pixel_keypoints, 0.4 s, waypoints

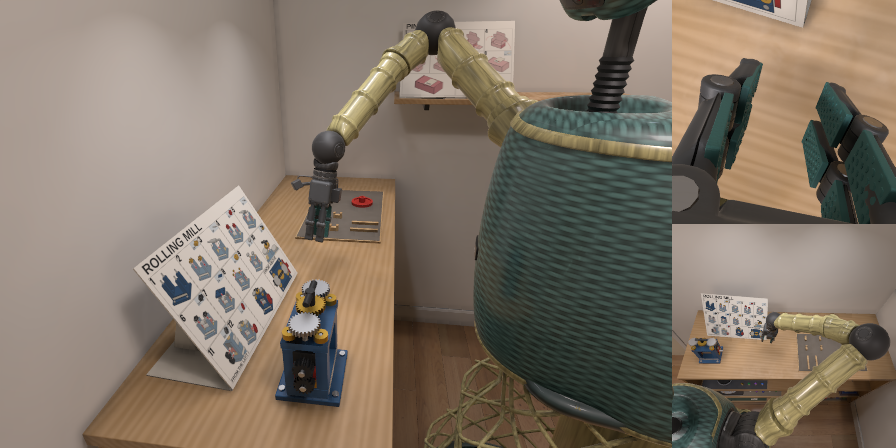R -51 22 1070, -14 95 27, 22 -24 95, 42. Base. Camera 624, -1 -90 -44

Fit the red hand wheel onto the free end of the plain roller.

R486447500477515500483506500 B500500388
